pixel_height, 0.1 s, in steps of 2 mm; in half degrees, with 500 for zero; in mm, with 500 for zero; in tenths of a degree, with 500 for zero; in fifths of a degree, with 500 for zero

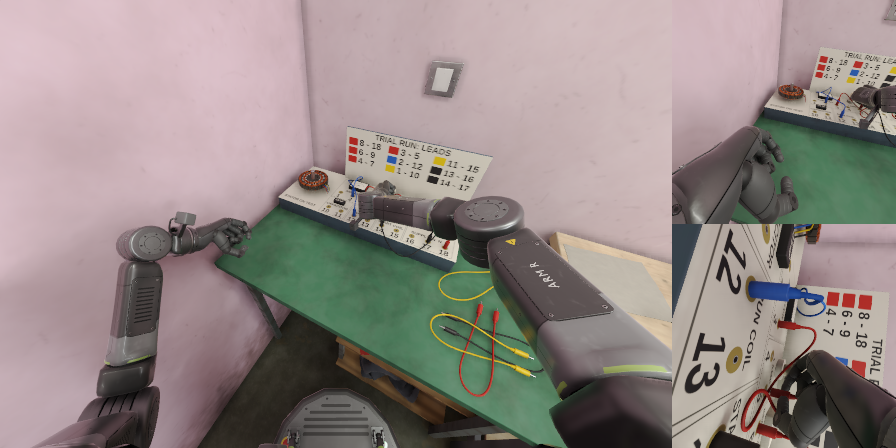R 210 524 630, 78 56 27, -29 -6 95, 1, tips 17 35 106, 19 56 108, 6 45 63, -10 43 56, -22 42 51. L -233 471 387, 67 74 2, 4 0 -100, 11, tips 17 -28 106, 18 -66 108, 6 -43 74, -10 -40 66, -21 -39 60. Base. Head 0 45. Camera 1459, 0 71 70, 100 0 0

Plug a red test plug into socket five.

R393202467500500500499t502510495i502490494m500500501r500500500l500500500 L249244494500500500501t500500500i500500500m500500500l500501500 B500500500 E500500
